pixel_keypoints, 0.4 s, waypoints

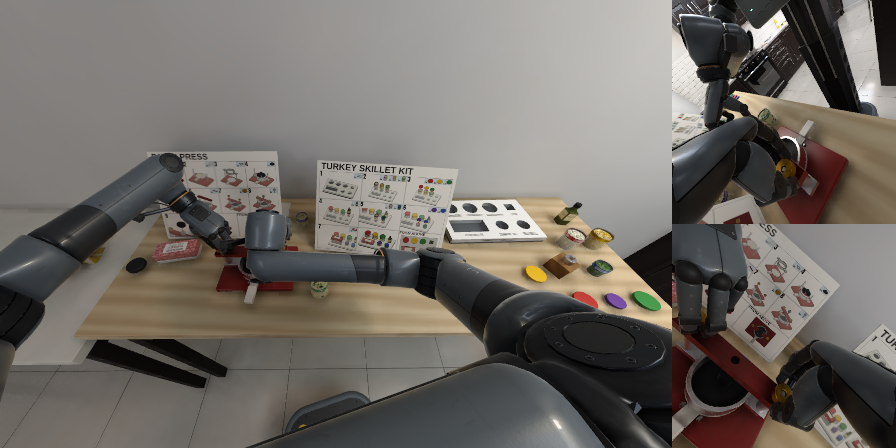R -163 63 640, -1 66 75, -10 -74 66, 26, tips 16 25 124, 25 67 125, 6 67 125, -14 43 56. L -333 65 639, 1 66 75, -92 -29 28, 25, tips 18 -26 123, 25 -67 124, 6 -68 125, -14 -43 56. Base. Camera 645, 0 -67 -74

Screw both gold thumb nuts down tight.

R434488501447541501438523500t500496500i500504500m500503500r500499501 L365489499374534486393531511t500504500i500497500m500496500r500501502 B500500500
